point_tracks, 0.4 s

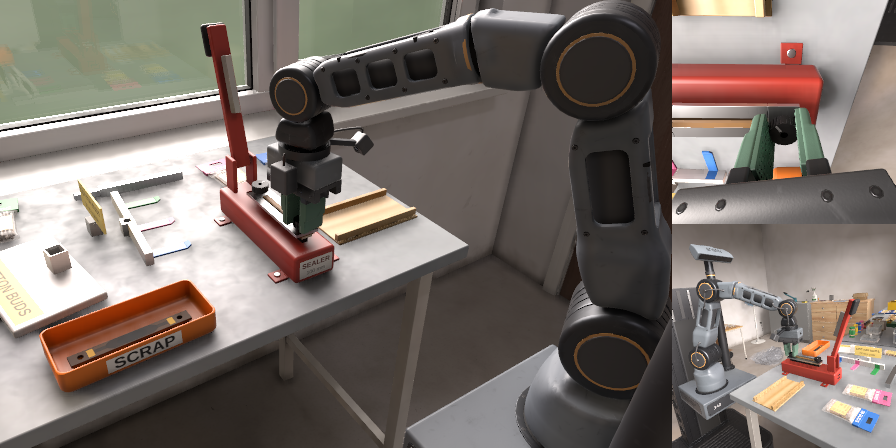R -48 -10 808, -5 85 52, 73 39 -56, 23. Camera 504, 5 -85 -53
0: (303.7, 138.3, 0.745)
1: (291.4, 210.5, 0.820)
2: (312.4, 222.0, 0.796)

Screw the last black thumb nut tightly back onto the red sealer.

0: (304.0, 138.3, 0.745)
1: (302.8, 212.5, 0.817)
2: (301.6, 219.8, 0.799)
